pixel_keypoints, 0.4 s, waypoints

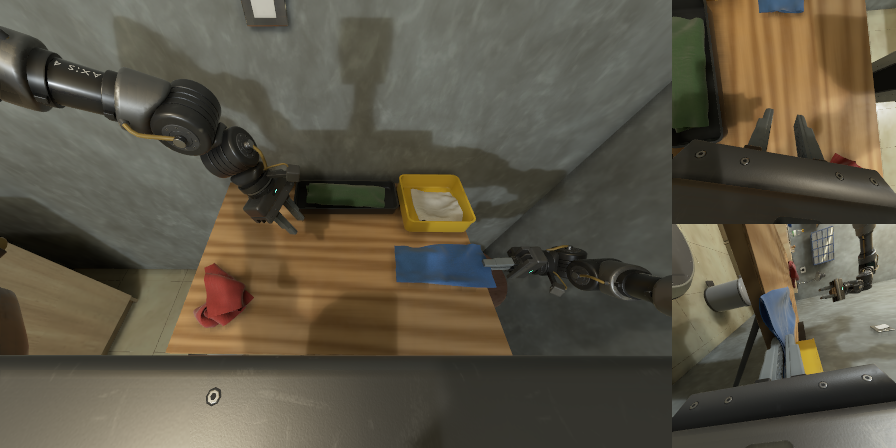R 424 114 645, -99 5 9, -10 -57 -81, 7. L -98 -2 547, 42 59 69, -32 81 -49, 30. Base. Head 0 55. Camera 602, 0 -57 -82

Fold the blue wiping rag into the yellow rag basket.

R692557504646560499649556509 L426445500 B500500500
